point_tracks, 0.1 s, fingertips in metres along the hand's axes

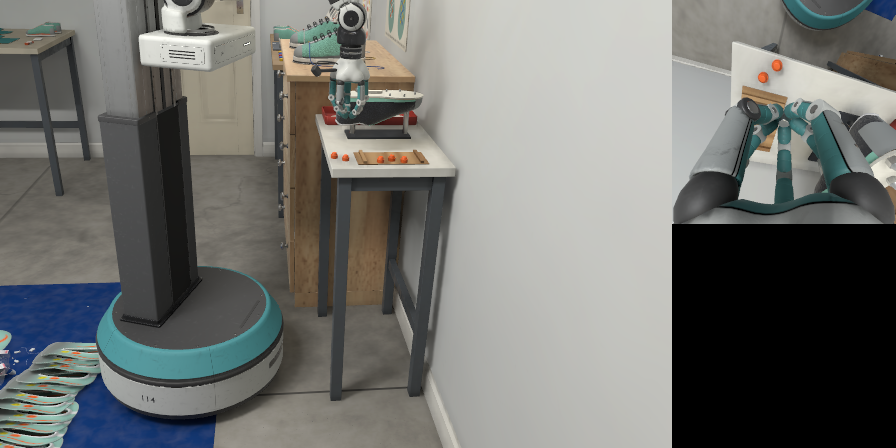R 34 -309 1654, -4 90 43, 53 -35 78, 14, tips 0 -15 146, 14 -5 146, 9 12 146, -8 12 145, -15 -5 146. Camera 1379, 3 -90 -43
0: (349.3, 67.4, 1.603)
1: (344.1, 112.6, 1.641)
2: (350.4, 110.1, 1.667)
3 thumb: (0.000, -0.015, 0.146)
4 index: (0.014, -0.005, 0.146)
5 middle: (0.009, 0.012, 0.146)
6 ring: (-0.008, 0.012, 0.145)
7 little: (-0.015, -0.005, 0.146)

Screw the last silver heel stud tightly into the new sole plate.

0: (352.0, 57.3, 1.622)
1: (349.6, 101.9, 1.664)
2: (350.3, 100.2, 1.683)
3 thumb: (0.000, -0.008, 0.143)
4 index: (0.007, -0.002, 0.142)
5 middle: (0.004, 0.005, 0.141)
6 ring: (-0.004, 0.005, 0.141)
7 little: (-0.006, -0.002, 0.141)
